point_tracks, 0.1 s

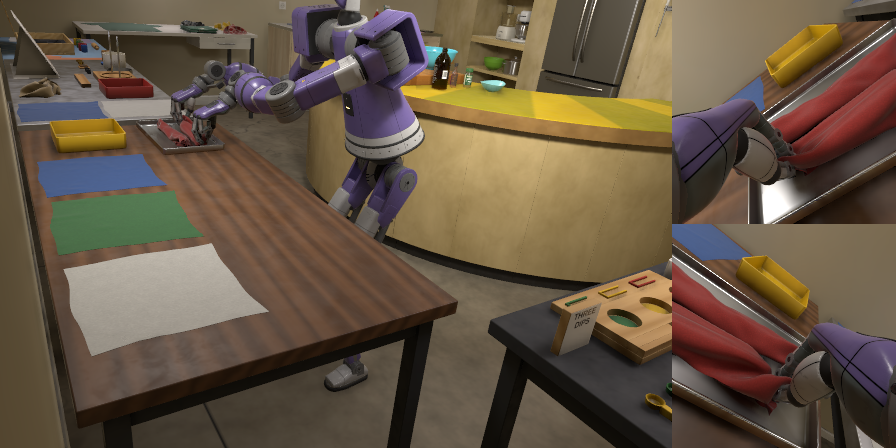R -554 -365 1917, -20 92 34, -84 2 -55, 0, tips 15 37 126, 24 48 125, 7 49 126, -10 43 56. L -436 -275 1745, -20 92 33, 83 -2 55, 0, tips 14 -37 125, 24 -49 125, 6 -51 126, -11 -43 55. Base. Camera 1409, 8 -91 -41
0: (183.9, 87.5, 1.876)
1: (183.1, 121.4, 1.923)
2: (177.5, 120.9, 1.912)
3: (0.015, 0.037, 0.126)
4: (0.024, 0.048, 0.125)
5: (0.007, 0.049, 0.126)
6: (-0.010, 0.043, 0.056)
10: (205.8, 102.0, 1.705)
11: (204.3, 138.9, 1.751)
12: (198.4, 138.5, 1.740)
13: (0.014, -0.037, 0.125)
14: (0.024, -0.049, 0.125)
15: (0.006, -0.051, 0.126)
16: (-0.011, -0.043, 0.055)
base: (0.000, 0.000, 0.000)

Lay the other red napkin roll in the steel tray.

0: (182.0, 87.4, 1.873)
1: (182.4, 121.3, 1.921)
2: (176.8, 121.1, 1.911)
3: (0.017, 0.057, 0.119)
4: (0.021, 0.040, 0.122)
5: (0.006, 0.039, 0.122)
6: (-0.010, 0.042, 0.056)
10: (203.5, 102.2, 1.702)
11: (203.3, 139.2, 1.750)
12: (197.3, 139.0, 1.739)
13: (0.017, -0.054, 0.119)
14: (0.021, -0.040, 0.122)
15: (0.005, -0.044, 0.122)
16: (-0.011, -0.043, 0.056)
